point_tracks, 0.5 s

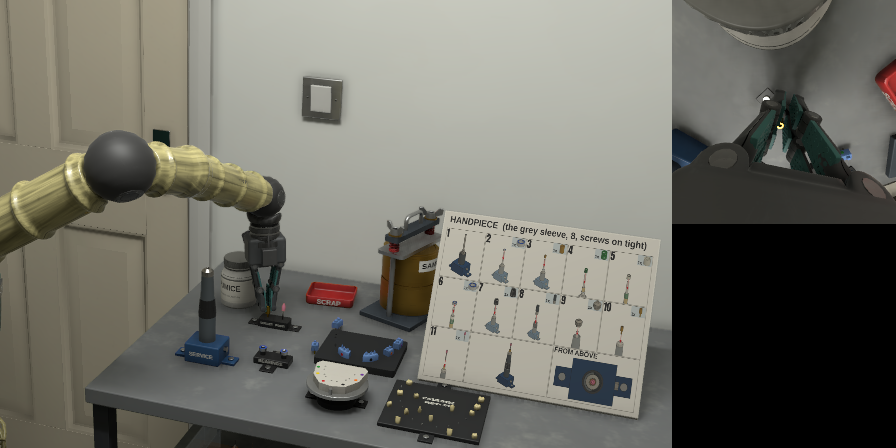R -151 164 2031, 0 96 29, 96 -8 27, 8. Base. Camera 896, 5 -94 -34
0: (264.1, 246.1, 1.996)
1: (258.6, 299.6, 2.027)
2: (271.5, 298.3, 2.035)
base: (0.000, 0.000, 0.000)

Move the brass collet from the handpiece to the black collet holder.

0: (264.0, 250.3, 1.999)
1: (260.5, 303.5, 2.031)
2: (269.6, 302.6, 2.037)
base: (0.000, 0.000, -0.001)
